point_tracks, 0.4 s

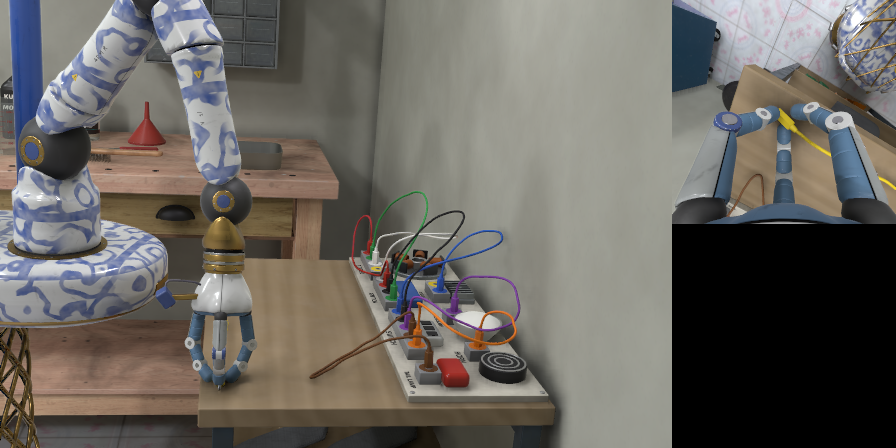R -169 218 1200, -5 100 4, -9 -5 99, 17, tips 0 -14 145, 15 9 146, -15 9 147. Base. Camera 562, 6 -96 -27
0: (221.8, 290.5, 1.195)
1: (218.0, 375.5, 1.181)
2: (219.2, 369.8, 1.218)
3: (0.000, -0.014, 0.145)
4: (0.015, 0.009, 0.146)
5: (-0.015, 0.009, 0.147)
base: (0.000, 0.000, 0.000)

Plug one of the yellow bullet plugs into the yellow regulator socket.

0: (222.4, 292.0, 1.202)
1: (218.2, 376.7, 1.179)
2: (219.3, 373.3, 1.213)
3: (0.000, -0.017, 0.147)
4: (0.012, 0.007, 0.146)
5: (-0.013, 0.007, 0.146)
